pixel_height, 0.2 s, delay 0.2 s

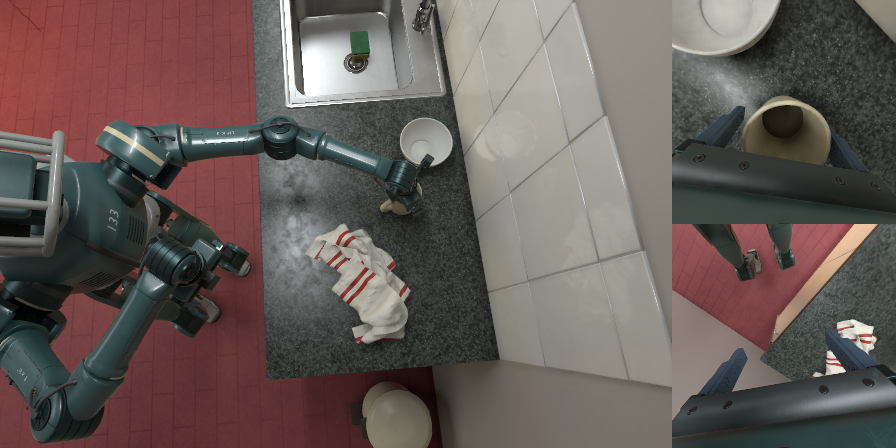R -273 869 116, 0 100 0, 54 0 84, 109. L 184 1098 373, 19 98 11, 49 0 -87, 104. Camera 1153, -1 97 26, 100 1 0

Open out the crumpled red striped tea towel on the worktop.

R232284253513540496480 L405190105500496500492
